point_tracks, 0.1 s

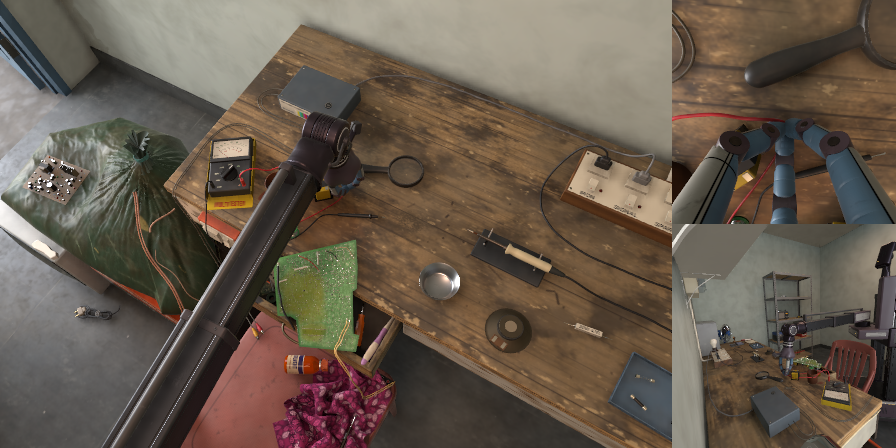R 24 -90 1212, 17 31 94, 55 76 -35, 0, tips 0 -5 148, 6 4 148, -6 4 149. Camera 1059, -10 -46 -88
0: (336.5, 161.5, 1.099)
1: (342.9, 180.3, 1.215)
2: (347.9, 186.7, 1.208)
3: (0.000, -0.005, 0.148)
4: (0.006, 0.004, 0.148)
5: (-0.006, 0.004, 0.149)

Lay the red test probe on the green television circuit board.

0: (336.8, 164.0, 1.107)
1: (343.2, 182.2, 1.223)
2: (348.1, 188.6, 1.216)
3: (0.000, 0.005, 0.143)
4: (-0.007, -0.004, 0.140)
5: (0.008, -0.005, 0.140)
